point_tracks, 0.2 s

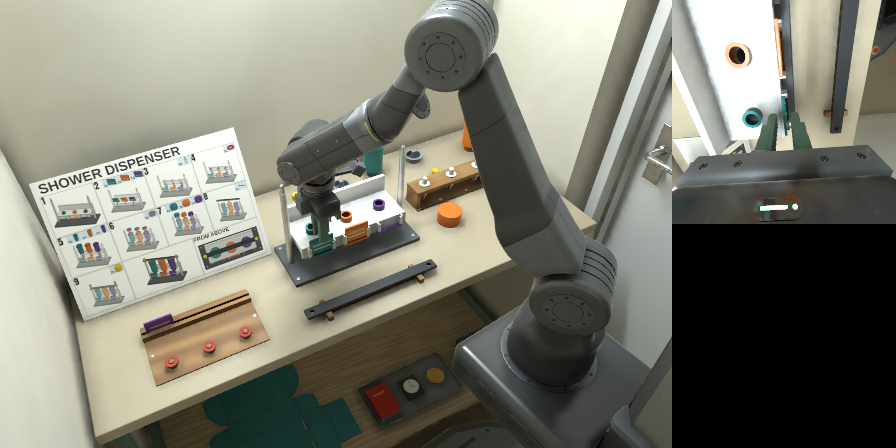R -32 19 1160, 3 74 67, 45 59 -67, 18. Base. Camera 907, -3 -74 -67
0: (316.8, 187.3, 1.080)
1: (316.1, 226.5, 1.173)
2: (323.7, 237.2, 1.147)
base: (0.000, 0.000, 0.000)

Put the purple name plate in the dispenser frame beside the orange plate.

0: (311.6, 172.0, 1.049)
1: (311.0, 213.0, 1.143)
2: (319.6, 224.9, 1.115)
